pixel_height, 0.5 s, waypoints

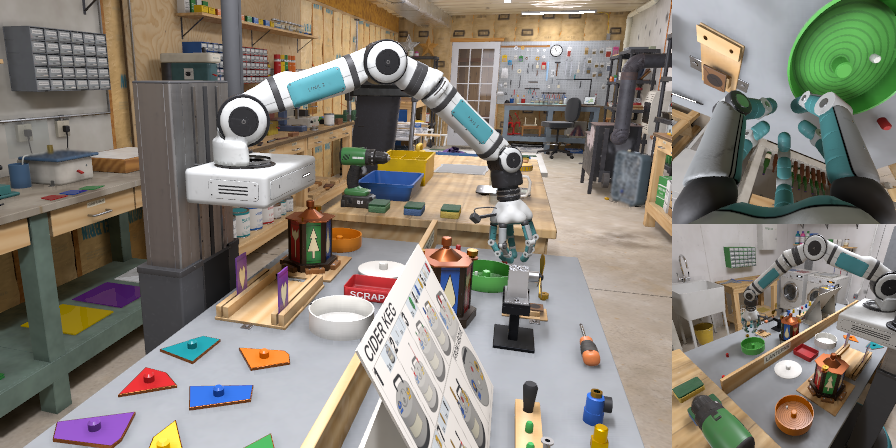R 475 450 1378, 16 98 -12, 71 -3 71, 38, tips 0 -27 147, 26 -9 147, 16 22 146, -16 22 146, -26 -8 146. Base. Camera 554, 0 26 97, 100 -1 0

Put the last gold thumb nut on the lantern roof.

R544264090494466501499t500501500i500500500m500500500r500500500l500500500 B500500500
